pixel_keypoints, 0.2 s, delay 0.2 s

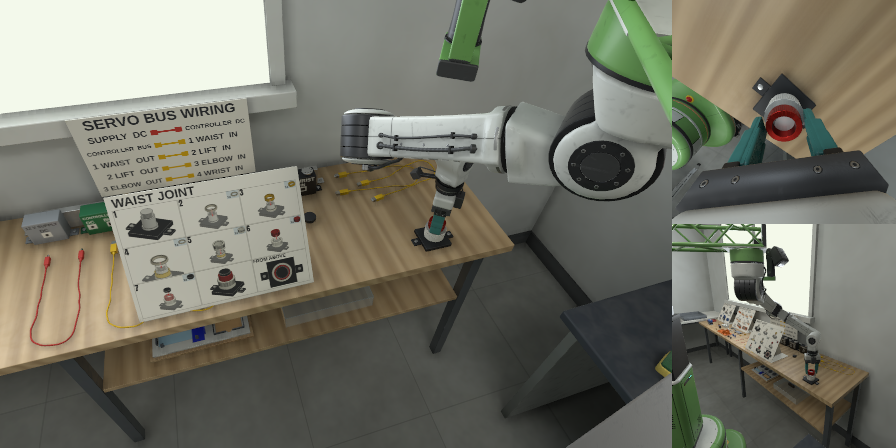R 278 -5 1160, -4 69 72, 35 -67 66, 53. Base. Camera 895, 4 -69 -72

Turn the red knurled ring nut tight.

R610446500608509502592483498
